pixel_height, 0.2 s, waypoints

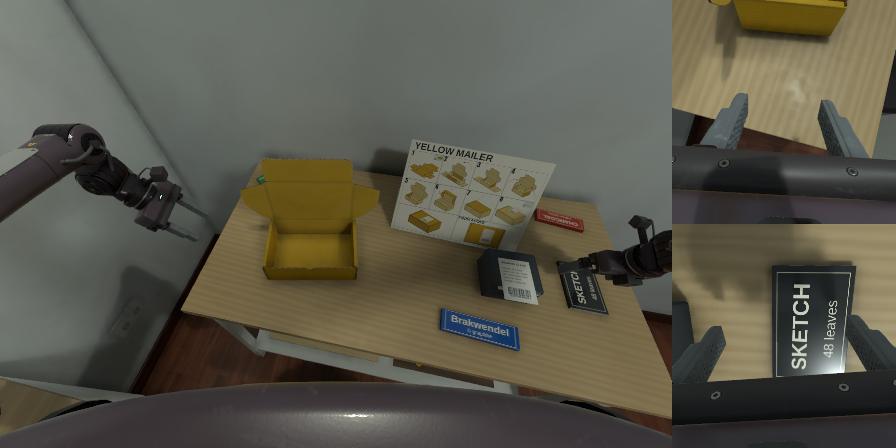R 641 650 309, -1 96 27, 99 5 -12, 110. L -345 564 399, 57 82 0, -1 0 -100, 64. Base. Head 0 54. Camera 720, 0 82 58, 100 0 0

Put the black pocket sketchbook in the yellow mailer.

R593277060508510494500 L197223156 B500500500 E500500
